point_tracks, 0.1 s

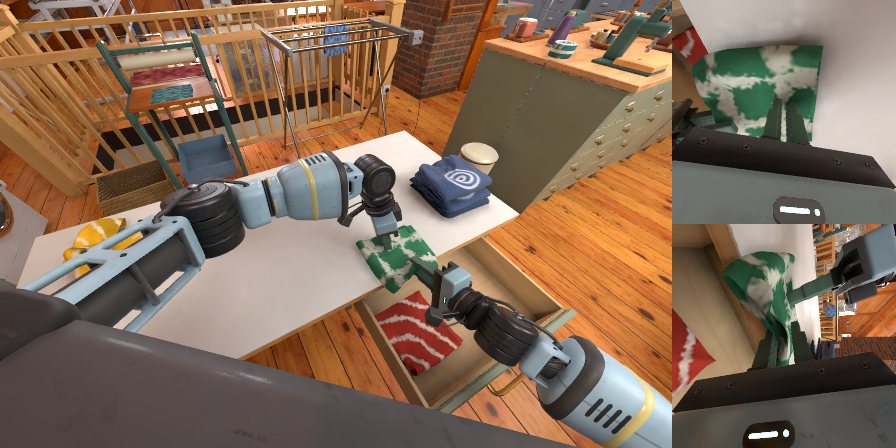R 191 99 560, -44 -42 80, -15 -84 -52, 20. L 131 49 609, 28 71 65, -11 -65 75, 8. Base. Head 12 50. Camera 1317, 0 -64 -77
0: (458.3, 298.4, 0.464)
1: (414.9, 270.8, 0.570)
2: (415.4, 258.1, 0.549)
10: (378.3, 207.4, 0.531)
11: (384.0, 238.2, 0.620)
12: (386.9, 245.9, 0.599)
base: (0.000, 0.000, 0.000)
head: (0.211, 0.873)

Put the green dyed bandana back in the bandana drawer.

0: (455.8, 295.6, 0.468)
1: (413.1, 268.8, 0.574)
2: (413.5, 256.1, 0.553)
10: (378.3, 207.5, 0.531)
11: (384.0, 238.2, 0.620)
12: (387.0, 246.2, 0.598)
